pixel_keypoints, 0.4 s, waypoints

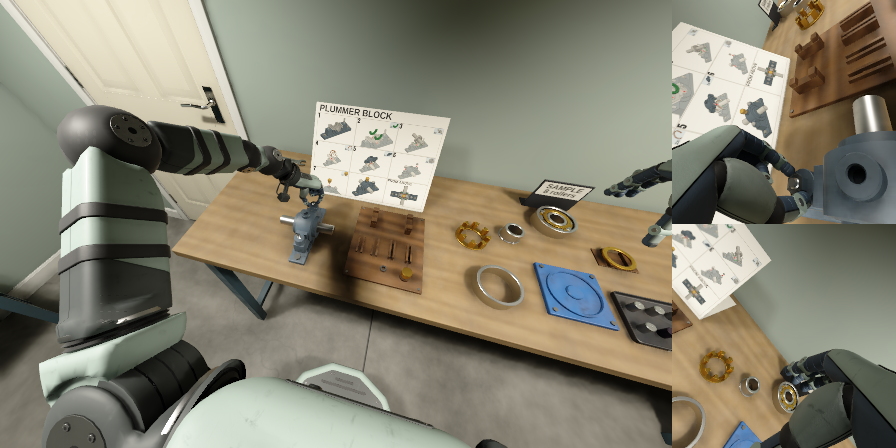R 442 -16 334, 0 62 79, 25 -76 60, 81, tips 13 -10 103, 18 89 104, 3 90 105, -11 90 102. L -71 -68 702, 1 63 78, -90 34 -27, 9, tips 12 -24 104, 14 -54 104, 5 -37 57, -8 -34 51. Base. Head 14 52. Camera 597, 0 -62 -79

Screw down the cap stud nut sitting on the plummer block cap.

R886373494 L473421498475474487478460510t500501500i499499501m500501503r500500503 B500500500
